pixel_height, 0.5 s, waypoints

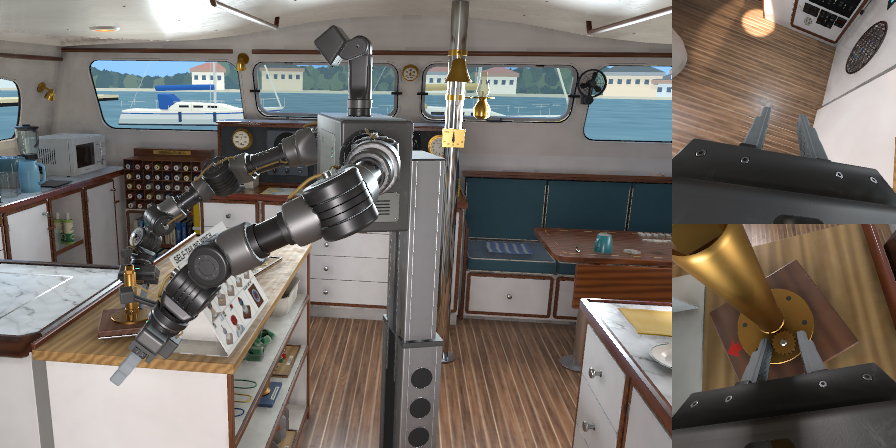R -595 656 1704, -4 79 -61, -100 0 6, 37. L -379 516 1008, -64 77 -1, -1 0 100, 37. Camera 707, 0 23 97, 100 -1 0

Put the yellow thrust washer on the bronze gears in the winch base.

R143275120499510500500 L122370191500500500500
